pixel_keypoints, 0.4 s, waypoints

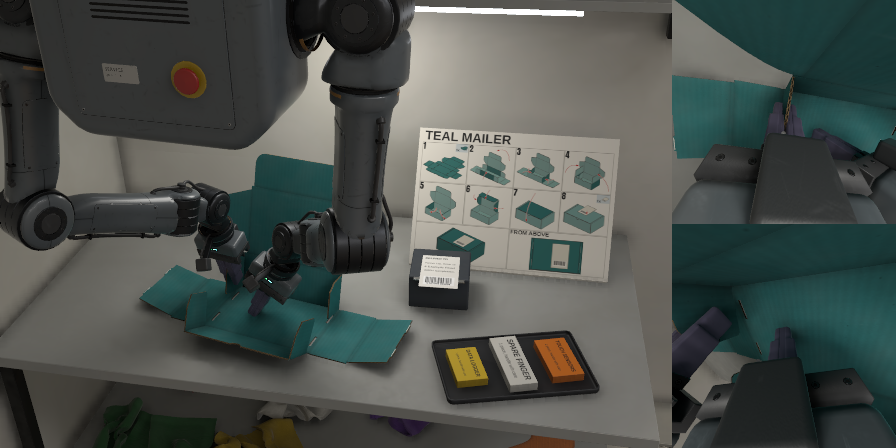R -162 170 1679, -41 67 62, 81 58 -9, 0. L -214 107 1723, 15 70 70, 91 18 -37, 7. Base. Camera 994, -3 -87 -50

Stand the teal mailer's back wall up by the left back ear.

R443542466419610458435614464 L376541491400588499392585498 B500500500
